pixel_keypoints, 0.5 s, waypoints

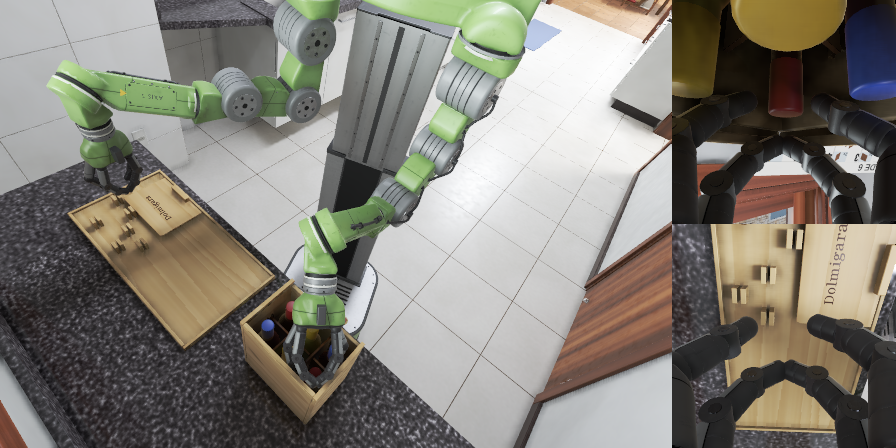R -506 -93 845, -15 62 77, 59 -57 57, 34, tips 18 -26 147, 18 24 147, -18 5 145, -18 -5 144. L -37 269 641, -5 100 2, 99 5 15, 37, tips 18 26 146, 18 -27 146, -18 -5 147, -18 4 146. Base. Camera 874, 15 -62 -77

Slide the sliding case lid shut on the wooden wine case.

R279376526285442526303428520t500503500i500499500m500519502r500480502 L484612476495713475466713476t500498500i500501501m500534477r500466476 B500500500
